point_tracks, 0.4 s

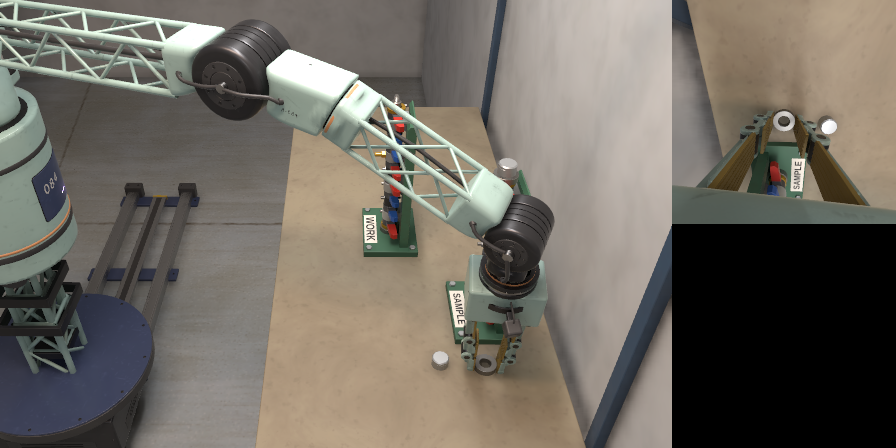R 275 244 1204, 3 68 73, -99 -8 11, 40. Base. Camera 977, -1 -78 -63
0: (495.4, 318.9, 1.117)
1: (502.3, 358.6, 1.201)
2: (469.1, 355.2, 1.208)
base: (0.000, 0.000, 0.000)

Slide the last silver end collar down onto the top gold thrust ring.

0: (495.6, 308.4, 1.102)
1: (500.0, 349.1, 1.186)
2: (471.7, 346.3, 1.192)
